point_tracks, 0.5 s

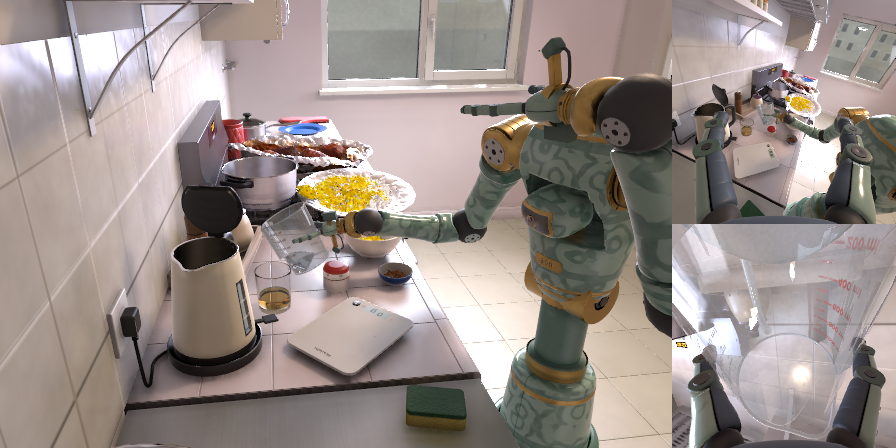R -87 20 1254, -96 14 26, -19 38 -91, 83, tips 0 -56 92, 0 55 93. L 195 -145 594, -41 -28 87, 89 -32 32, 83, tips 0 50 96, 0 -49 97. Camera 1531, -1 -92 -39
0: (346.3, 224.3, 1.223)
1: (304.6, 223.3, 1.301)
2: (294.0, 239.7, 1.207)
3: (0.000, -0.056, 0.092)
4: (0.000, 0.055, 0.093)
10: (588.5, 107.6, 0.490)
11: (535.5, 88.4, 0.611)
12: (465.9, 109.4, 0.578)
13: (0.000, 0.050, 0.096)
14: (0.000, -0.049, 0.097)

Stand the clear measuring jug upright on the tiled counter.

0: (355.9, 229.6, 1.224)
1: (313.6, 227.9, 1.302)
2: (303.7, 245.0, 1.209)
3: (0.000, -0.040, 0.098)
4: (0.000, 0.030, 0.100)
10: (590.3, 107.9, 0.489)
11: (536.9, 88.6, 0.610)
12: (467.2, 109.6, 0.576)
